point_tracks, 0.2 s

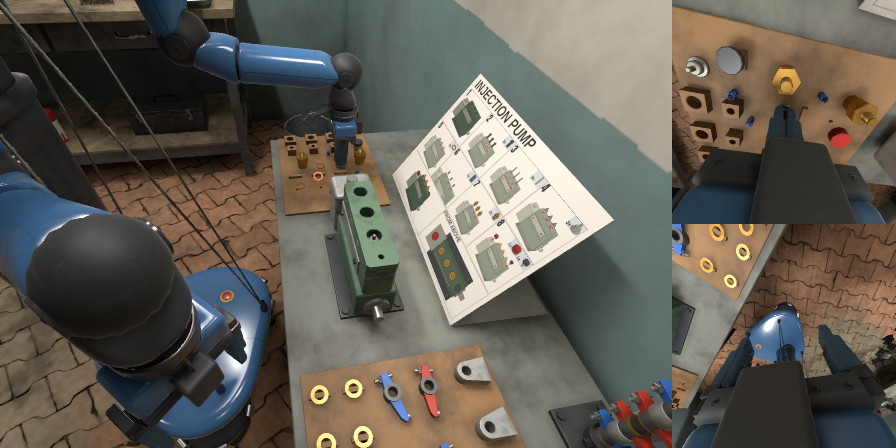R -148 181 383, -3 67 74, -56 61 -57, 94. L 12 -168 906, -3 67 74, 18 73 -66, 5. Base. Camera 590, 3 -67 -74
0: (161.9, 343.1, 0.294)
1: (236.4, 347.0, 0.415)
2: (154.4, 439.5, 0.350)
10: (341.6, 115.6, 0.817)
11: (340.4, 160.5, 0.897)
12: (338.6, 154.6, 0.914)
base: (0.000, 0.000, 0.000)

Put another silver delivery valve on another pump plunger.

0: (161.8, 342.8, 0.293)
1: (236.4, 346.8, 0.415)
2: (154.3, 439.3, 0.350)
10: (342.3, 111.6, 0.805)
11: (340.8, 156.8, 0.888)
12: (339.3, 152.1, 0.901)
